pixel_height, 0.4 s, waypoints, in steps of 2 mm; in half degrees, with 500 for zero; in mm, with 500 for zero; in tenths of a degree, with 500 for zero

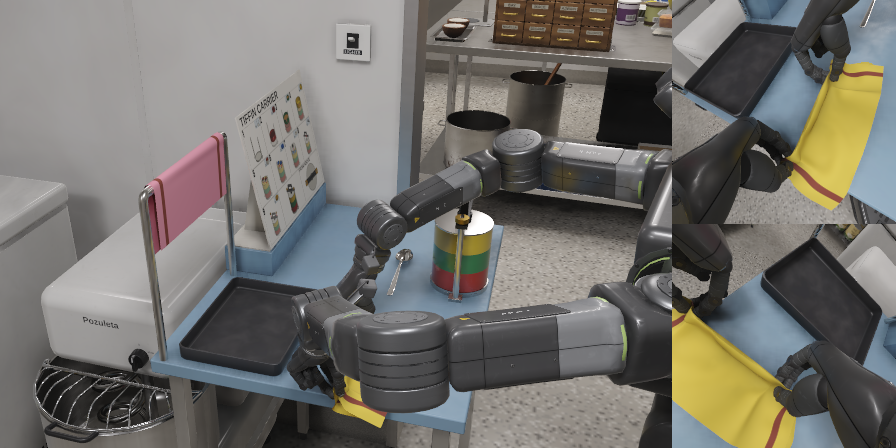R 52 800 1125, 36 93 -11, -92 37 13, 0, tips 16 42 123, 24 55 125, 7 56 124, -10 43 56, -22 42 51. L 3 801 960, 39 92 -7, 56 -30 -77, 0, tips 16 -44 122, 23 -57 125, 6 -54 124, -10 -43 56, -22 -42 51. Base. Camera 1642, 0 45 89, 100 0 0

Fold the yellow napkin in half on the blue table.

R360330422501500501513t499490501i500507501m499506501r500498510l501498505 L334387422501500501513t499513502i501495501m501492502r500502506l501503506 B500500500
